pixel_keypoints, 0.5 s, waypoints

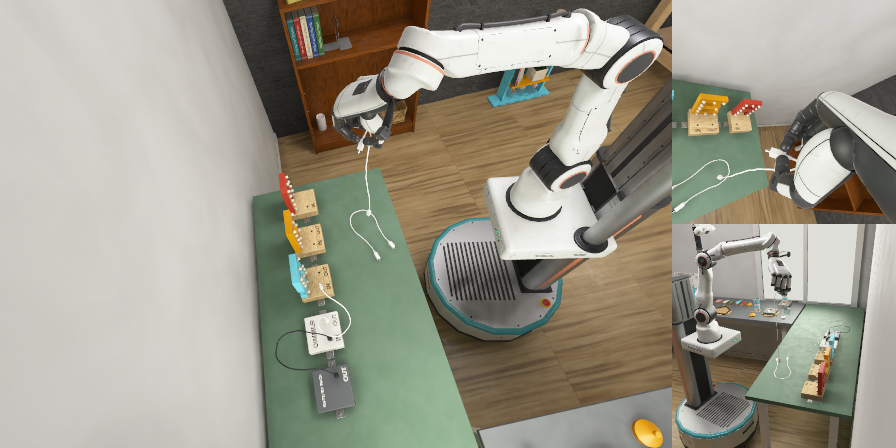R 67 -204 768, 22 36 91, -85 -40 36, 0, tips 25 51 154, 27 79 157, 9 64 89, -14 61 79, -31 59 72. Base. Camera 1818, -12 -50 -86

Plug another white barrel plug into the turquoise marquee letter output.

R518326500t504519491i503482489m500500500r500500499l501499501 B500500500
